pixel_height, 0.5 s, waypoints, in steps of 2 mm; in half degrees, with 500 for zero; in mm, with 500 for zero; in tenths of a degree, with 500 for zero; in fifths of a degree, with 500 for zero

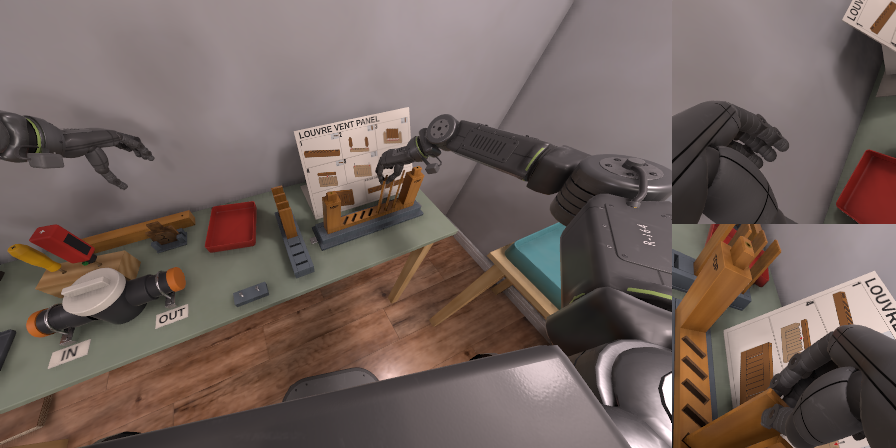R 147 447 515, -8 99 7, -95 -10 29, 0, tips 14 33 104, 20 45 105, 5 44 105, -9 36 47, -18 35 43. L -411 293 369, 5 98 17, -26 18 -95, 66, tips 12 0 104, 18 -78 106, 3 -79 105, -11 -79 102, -23 -80 90. Base. Head -10 52. Camera 1434, 0 79 61, 100 0 0

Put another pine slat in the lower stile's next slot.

R384179493500500500504t500496500i500503500m500503500r500499500l500500500 L134168570500500500499t500501501i500500500m500499500r500500500l500500500 B500500500
